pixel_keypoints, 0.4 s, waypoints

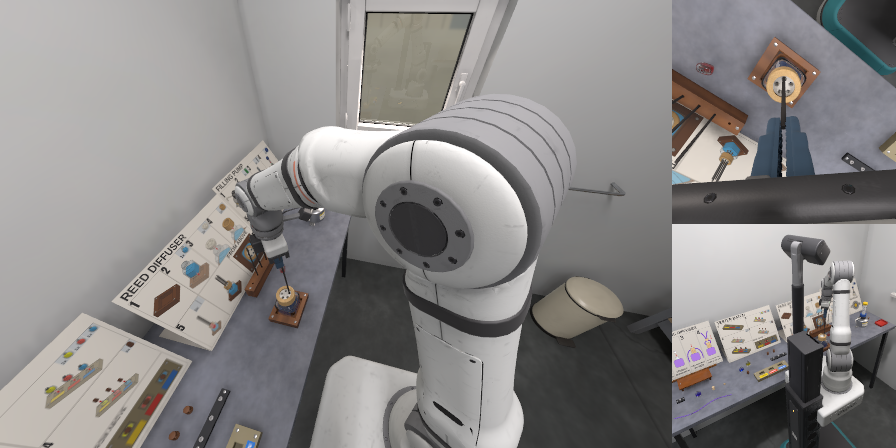R -152 101 594, -1 71 71, 46 63 -63, 4. Base. Camera 766, 0 -71 -71

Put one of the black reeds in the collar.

R438533576445570561446576571
